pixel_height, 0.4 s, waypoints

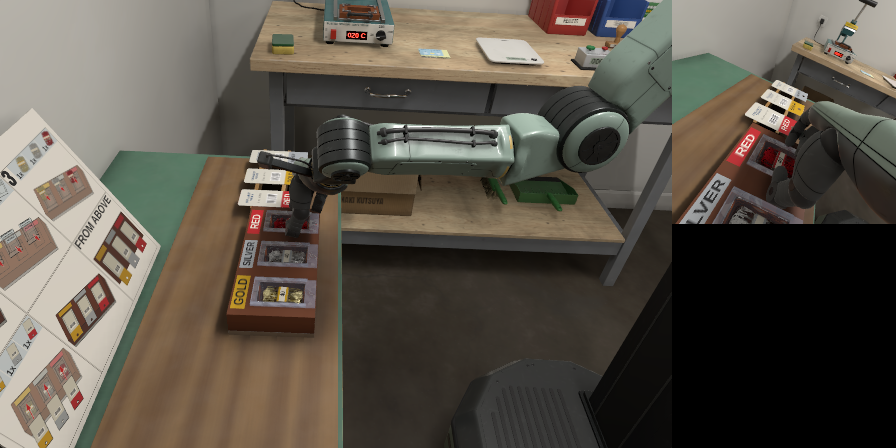R -49 555 733, -26 97 0, 1 0 100, 23, tips 22 27 129, 22 85 131, 8 53 88, -13 48 78. Base. Camera 613, 3 61 79, 100 -5 0

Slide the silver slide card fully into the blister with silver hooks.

R291212074500500500501t500500500i500500500m500500501r500500501 B500500500
